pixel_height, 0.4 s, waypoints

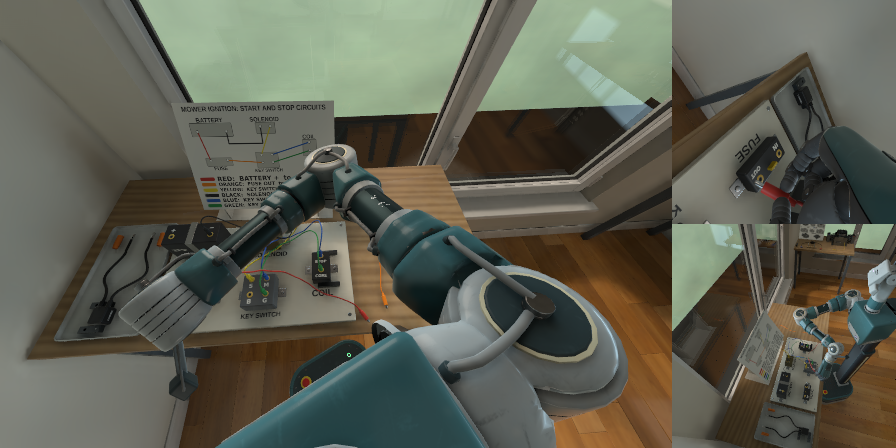R -294 488 111, 5 90 44, -97 15 -20, 1, tips 18 35 107, 19 56 108, 7 45 63, -10 43 56, -22 42 50. Base. Head -29 57. Camera 645, 0 84 54, 100 0 0

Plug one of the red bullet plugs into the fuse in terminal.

R165291131546499523499t501506497i502494497m500500500r500500500l500500500 E501500
